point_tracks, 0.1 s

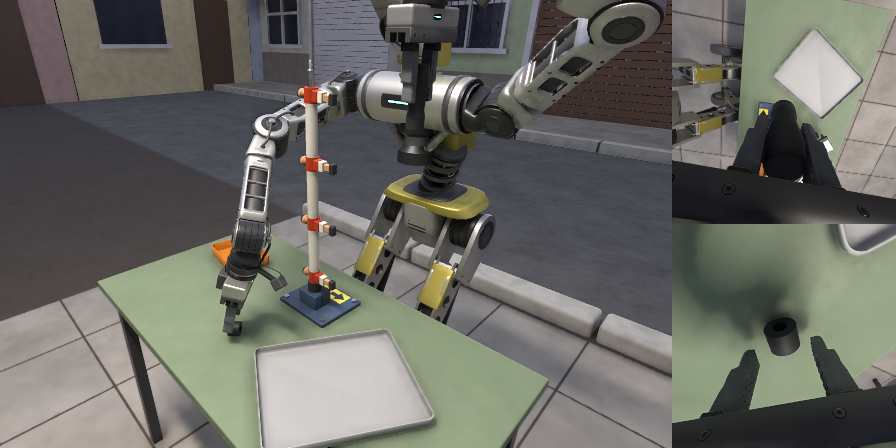R -229 207 901, -27 87 41, -5 41 -91, 53. L 127 -203 638, -1 91 41, -75 27 -60, 31. Base. Camera 1224, 1 -91 -41
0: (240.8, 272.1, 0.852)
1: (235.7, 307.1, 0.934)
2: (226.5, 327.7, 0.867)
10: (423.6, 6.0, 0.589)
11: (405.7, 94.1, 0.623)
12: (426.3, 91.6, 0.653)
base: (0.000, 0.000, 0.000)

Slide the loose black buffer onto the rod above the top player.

0: (244.4, 280.5, 0.860)
1: (238.9, 314.6, 0.941)
2: (230.1, 335.4, 0.875)
10: (423.6, 5.9, 0.589)
11: (407.9, 93.8, 0.626)
12: (424.3, 91.8, 0.650)
